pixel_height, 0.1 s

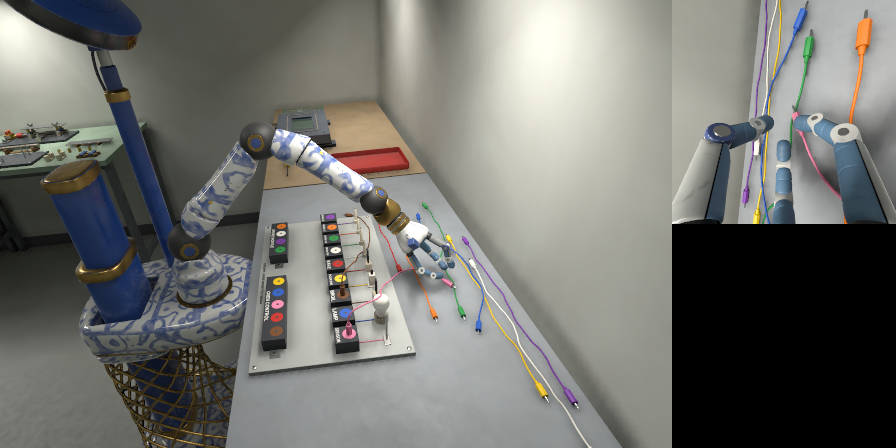R 232 652 823, 67 65 -36, -57 76 31, 28, tips 0 -22 147, 19 11 146, -19 11 147. Base. Camera 702, -4 52 85, 100 7 0

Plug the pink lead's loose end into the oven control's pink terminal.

R447272038500500500500t500499500i501501500m500501500 B500500500
